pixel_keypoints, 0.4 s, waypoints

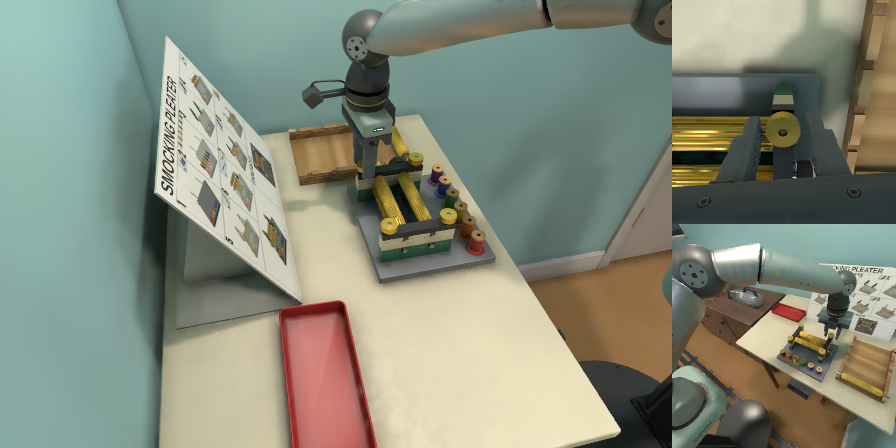R 49 -105 830, 1 71 71, -31 -67 68, 35. Camera 612, -1 -71 -71

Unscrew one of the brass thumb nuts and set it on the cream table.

R529319498517421503536398495
